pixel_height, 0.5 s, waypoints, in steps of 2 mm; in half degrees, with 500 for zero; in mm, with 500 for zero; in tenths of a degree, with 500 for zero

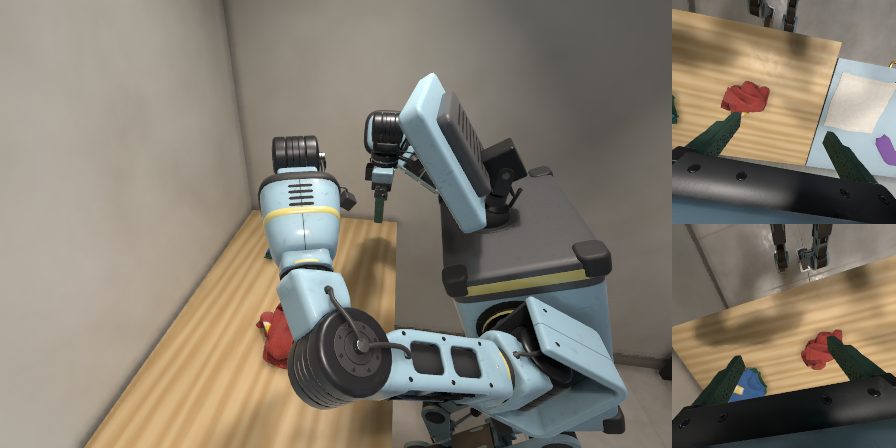R 121 455 803, 0 100 0, -22 0 -98, 110. L -63 420 528, 0 100 0, -22 0 -98, 110. Base. Camera 1650, 0 54 84, 100 -1 0

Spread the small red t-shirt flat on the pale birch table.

R380206597 L301260615 B602447536
